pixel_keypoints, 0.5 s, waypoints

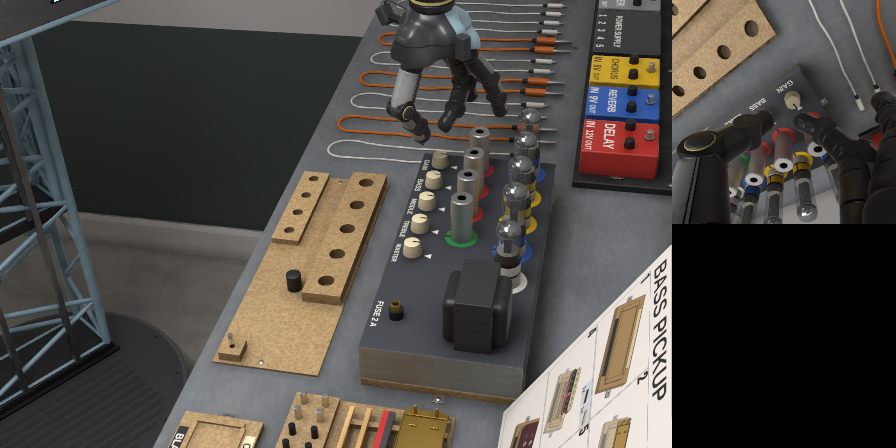R 136 -140 1422, 7 81 59, 78 -41 47, 20, tips 0 -23 174, 30 99 174, 0 21 177, -30 99 174. Camera 867, -7 -80 -59

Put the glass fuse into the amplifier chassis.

R541267446535395449555380449t500501502i500526483m500498502r500526483
